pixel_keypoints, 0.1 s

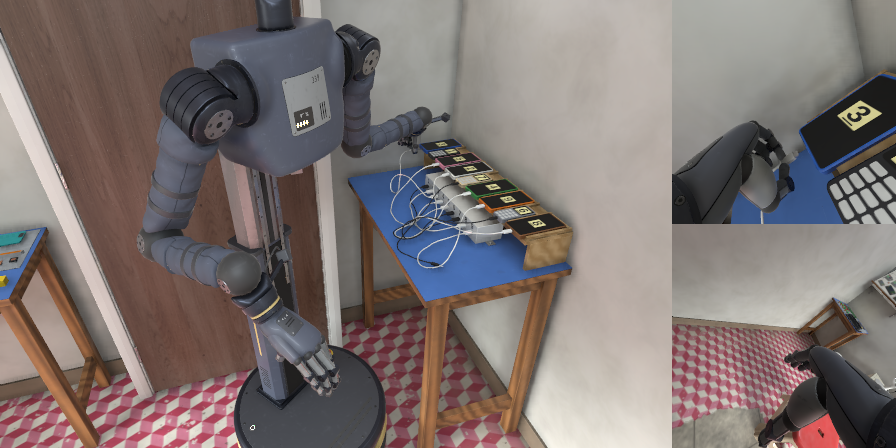R -53 261 821, 5 84 54, 87 22 -43, 96, tips 15 -12 123, 21 106 124, 4 106 125, -13 107 122, -28 104 102. L 292 -278 1743, 6 77 63, 26 60 -76, 0, tips 18 -37 105, 18 -58 108, 7 -45 63, -10 -42 56, -22 -42 51. Base. Camera 830, -5 -84 -54

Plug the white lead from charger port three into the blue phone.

R464641500t500500500i500500500m500500500r500500500l500500500 L576350499576393500574390500t501485491i504516490m500500500r499500501l500500500 B500500500
